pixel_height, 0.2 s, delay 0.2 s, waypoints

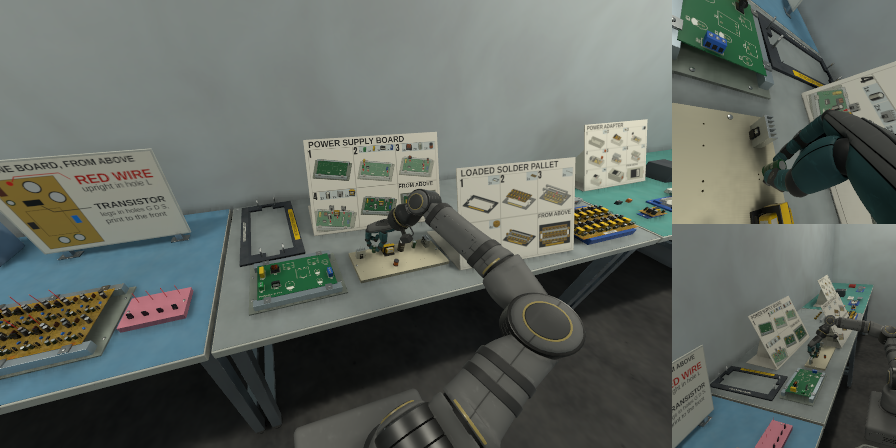R 119 484 531, 0 100 1, -87 0 50, 2, tips 13 29 105, 13 50 106, 5 37 58. Base. Camera 528, 0 60 80, 100 0 0

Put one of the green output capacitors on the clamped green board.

R348239084527577516498t501508498i501492498m500500496 B500500500
